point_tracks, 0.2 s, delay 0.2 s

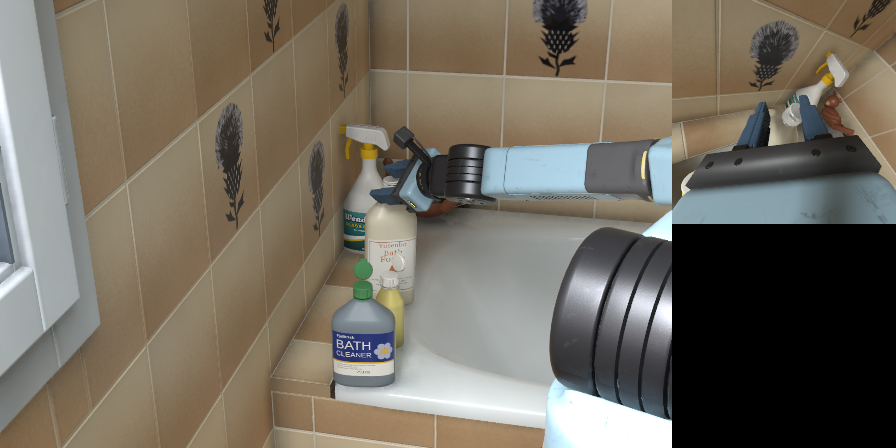R 86 -68 1713, -54 3 84, 48 -81 33, 42. Camera 909, -3 -91 -42
0: (429.6, 178.2, 1.612)
1: (377.4, 197.6, 1.703)
2: (394.5, 168.0, 1.724)

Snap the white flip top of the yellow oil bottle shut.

0: (455.2, 188.8, 1.559)
1: (390.7, 217.2, 1.630)
2: (414.4, 187.1, 1.673)
